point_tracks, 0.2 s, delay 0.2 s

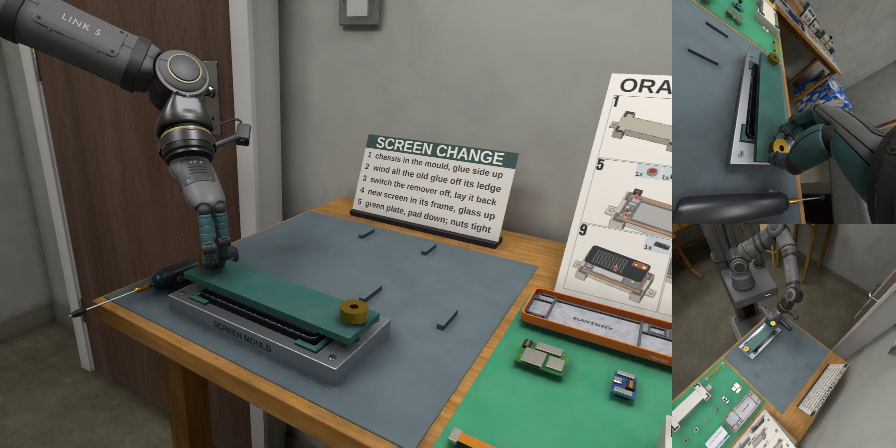R -146 37 566, -1 94 34, 37 32 -87, 17, tips 11 24 104, 20 52 105, 4 56 105. Base. Camera 286, 2 -94 -34
0: (203.9, 153.7, 0.525)
1: (209.6, 248.1, 0.582)
2: (214.3, 259.9, 0.550)
3: (0.011, 0.024, 0.104)
4: (0.020, 0.052, 0.105)
5: (0.004, 0.056, 0.105)
base: (0.000, 0.000, 0.000)

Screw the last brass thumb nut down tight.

0: (202.7, 154.4, 0.524)
1: (210.0, 251.1, 0.575)
2: (211.0, 258.2, 0.556)
3: (0.020, 0.059, 0.087)
4: (0.017, 0.036, 0.098)
5: (0.004, 0.037, 0.097)
